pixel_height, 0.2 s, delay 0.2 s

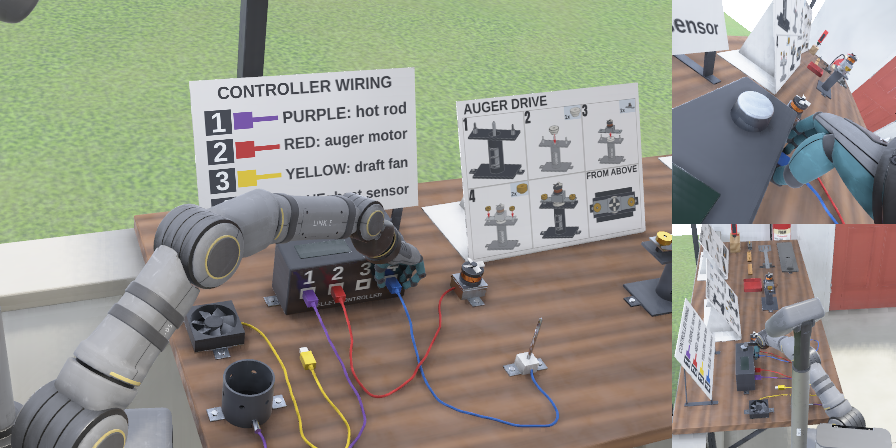R 202 923 1162, -6 98 20, 95 0 31, 28, tips 12 19 105, 18 60 105, 3 60 105. Base. Camera 976, 6 57 82, 99 -11 0

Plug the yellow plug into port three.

R393275073500500500499t500500500i500500500
